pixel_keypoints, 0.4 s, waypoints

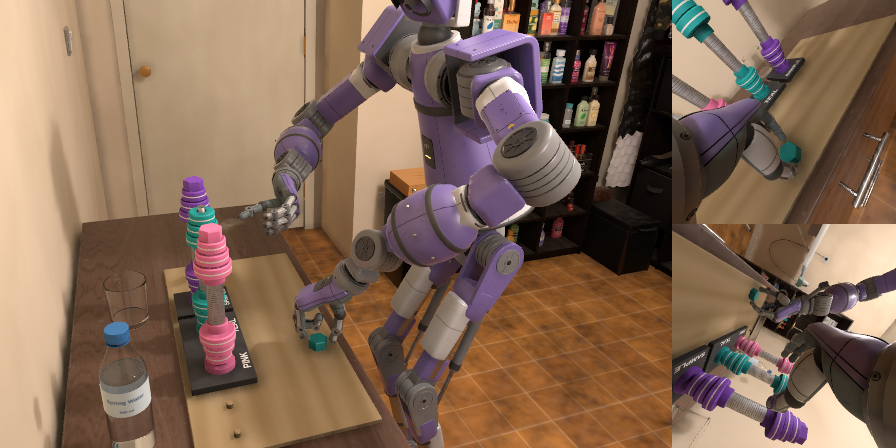R -161 -5 1187, -70 42 -58, 71 31 -63, 67, tips 15 6 124, 21 88 126, 4 87 125, -13 88 122. L -34 205 1082, -2 91 42, 98 9 -16, 25, tips 15 -19 124, 15 -74 125, 7 -43 74, -10 -40 66. Base. Camera 677, 3 -91 -42

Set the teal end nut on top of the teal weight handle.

R463461500409486498433504502t500500500i500500500m500500500r500499500 L481586504487670506475668502t500490499i500510499m500500500r500500500
